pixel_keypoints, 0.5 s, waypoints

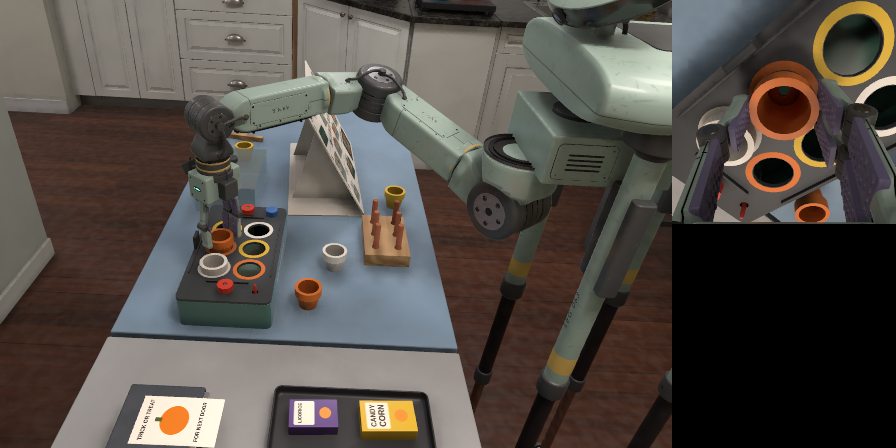R -235 18 1050, -5 83 55, 62 -41 67, 51. Base. Camera 710, 5 -83 -55

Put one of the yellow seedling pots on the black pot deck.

R380445508368534502400507512 B500500500
